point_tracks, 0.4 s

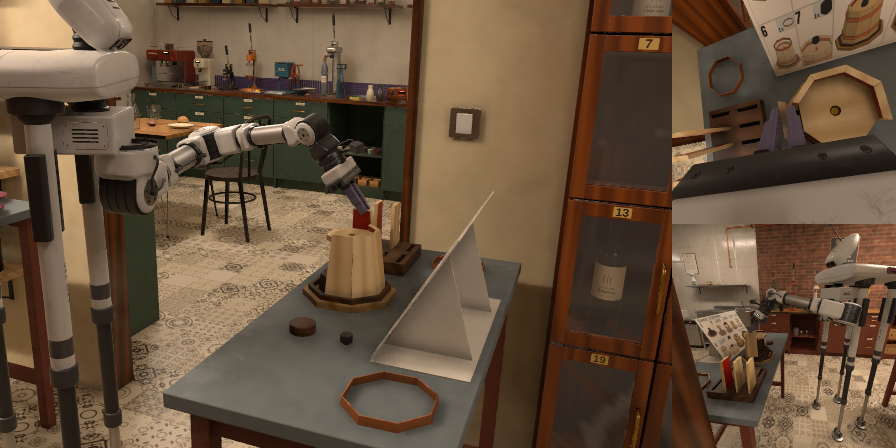R 66 -40 1551, 55 83 11, -36 35 -86, 9. Base. Camera 587, 3 -96 -27
0: (335.1, 165.1, 1.538)
1: (364.0, 204.8, 1.564)
2: (360.1, 208.7, 1.539)
base: (0.000, 0.000, 0.000)

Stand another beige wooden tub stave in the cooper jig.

0: (333.9, 168.3, 1.535)
1: (362.0, 208.9, 1.556)
2: (359.3, 211.6, 1.538)
